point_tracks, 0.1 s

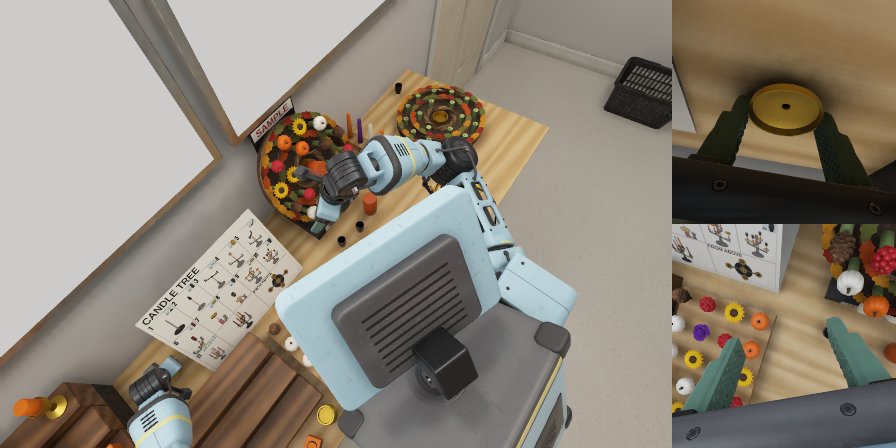R -45 -23 887, -32 39 86, 15 -88 45, 70. L -514 452 1064, -23 21 95, -62 72 -31, 54. Base. Camera 1113, -11 -46 -88
0: (332.2, 192.4, 0.784)
1: (314.5, 229.7, 0.867)
2: (320.4, 199.3, 0.907)
10: (157.9, 378.8, 0.950)
11: (158.5, 380.6, 1.052)
12: (177.1, 360.0, 1.075)
base: (0.000, 0.000, 0.000)

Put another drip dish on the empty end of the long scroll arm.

0: (332.4, 192.4, 0.783)
1: (314.7, 229.7, 0.867)
2: (320.6, 199.3, 0.907)
10: (153.8, 381.9, 0.920)
11: (157.1, 379.6, 1.027)
12: (174.7, 362.7, 1.044)
